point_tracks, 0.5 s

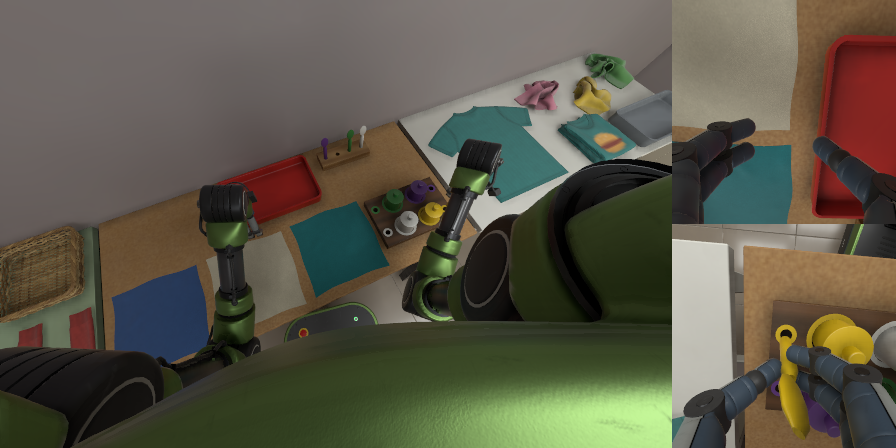R 383 -94 784, 0 42 91, -83 51 -23, 2, tips 0 -9 145, 12 11 146, -12 9 146. L -238 -7 711, 0 42 91, -34 -86 39, 50, tips 0 34 146, 12 -33 146, -12 -33 146. Base. Camera 795, 0 -42 -91
0: (475.7, 169.9, 0.675)
1: (458.7, 191.5, 0.787)
2: (453.7, 194.9, 0.781)
3: (0.000, -0.009, 0.145)
4: (0.012, 0.011, 0.146)
5: (-0.012, 0.009, 0.146)
10: (236.7, 199.5, 0.601)
11: (249.5, 210.4, 0.724)
12: (254.5, 231.1, 0.697)
13: (0.000, 0.034, 0.146)
14: (0.012, -0.033, 0.146)
15: (-0.012, -0.033, 0.146)
base: (0.000, 0.000, 0.000)

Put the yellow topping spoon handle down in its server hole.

0: (474.6, 171.6, 0.679)
1: (457.5, 193.0, 0.790)
2: (453.0, 196.1, 0.785)
3: (0.000, -0.002, 0.141)
4: (0.012, 0.004, 0.143)
5: (-0.012, 0.004, 0.144)
10: (236.7, 199.6, 0.601)
11: (249.5, 210.3, 0.724)
12: (254.5, 231.2, 0.697)
